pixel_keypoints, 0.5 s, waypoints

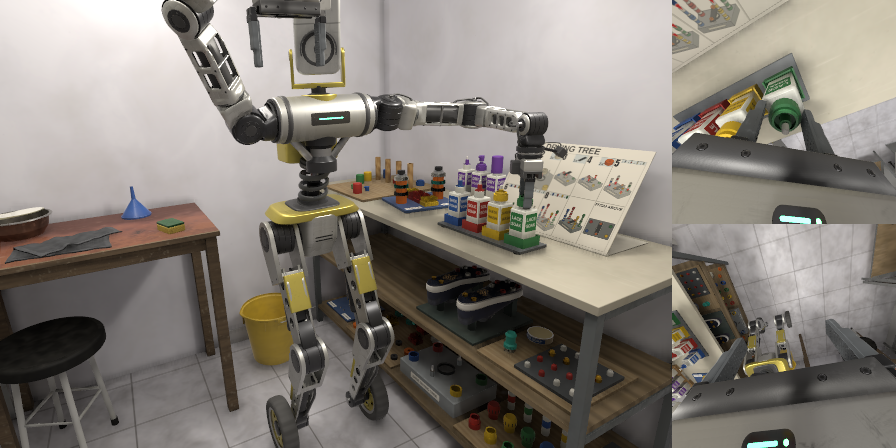R -83 -300 779, 4 95 29, -89 17 -43, 110. L 526 -64 1186, 4 96 29, -20 30 -93, 49. Base. Camera 1231, -4 -95 -30

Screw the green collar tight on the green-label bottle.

R449146500 L691400500699466509674462490 B500500500
